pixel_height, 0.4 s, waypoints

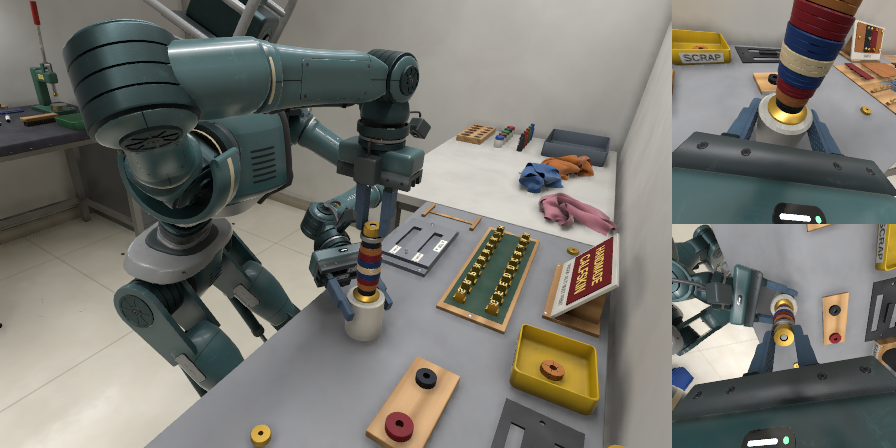R 69 273 538, 0 100 0, 84 0 -54, 27. L 72 423 532, 42 30 -86, -90 -1 -44, 62. Base. Camera 478, 2 46 89, 100 -5 0

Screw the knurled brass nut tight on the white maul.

R373223205500501500523 L367305055500498500524
